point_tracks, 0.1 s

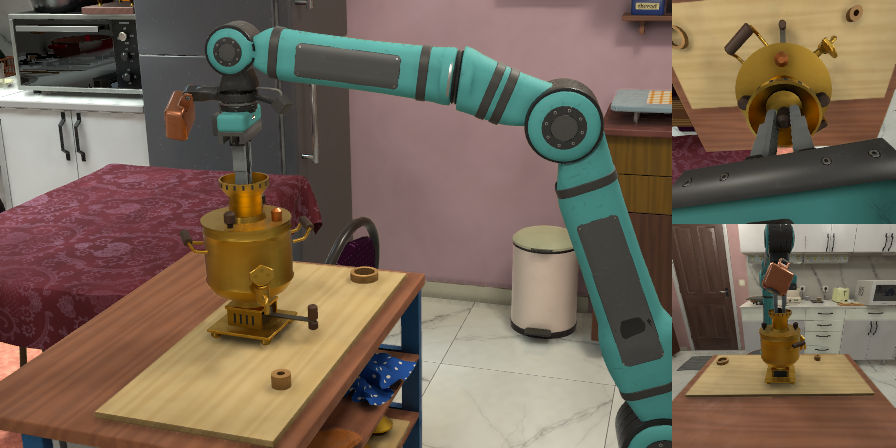R -161 -80 1649, 3 95 31, -18 31 -93, 16. Camera 722, -3 -95 -31
0: (237.9, 108.6, 1.612)
1: (245.2, 174.2, 1.666)
2: (239.5, 179.7, 1.632)

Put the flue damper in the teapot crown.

0: (238.1, 108.7, 1.613)
1: (246.4, 173.3, 1.673)
2: (238.5, 180.8, 1.626)
